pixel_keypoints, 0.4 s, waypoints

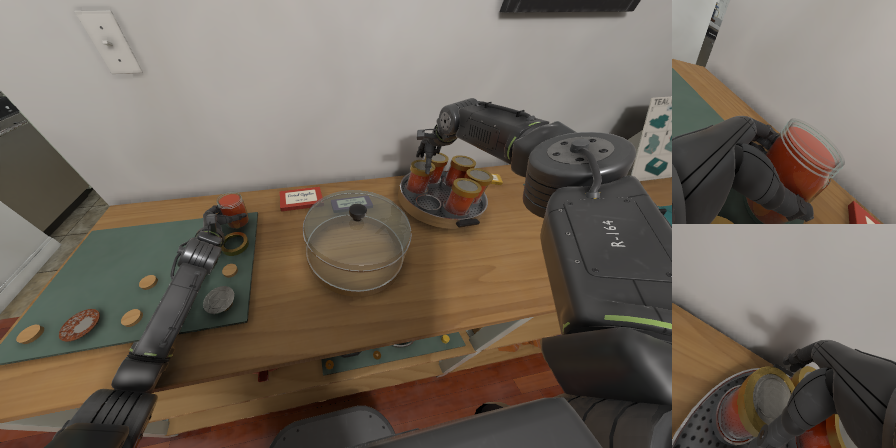R 283 -199 721, 1 70 72, 3 -72 70, 81, tips 13 -11 103, 20 89 104, 5 89 106, -8 34 55, -18 33 50. L -309 -39 672, 45 -39 80, 88 34 -33, 64, tips 12 0 106, 17 -77 106, 3 -77 105, -11 -76 102, -23 -73 91. Base. Head -11 45. Camera 1277, 0 -70 -71

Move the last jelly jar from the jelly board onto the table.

R598344486591413492584392484t500500500i500500500m500500500r500500500l500500499 L357499487404481492388470485t502468498i500521499m500511499r500505500l500499500 B500500500
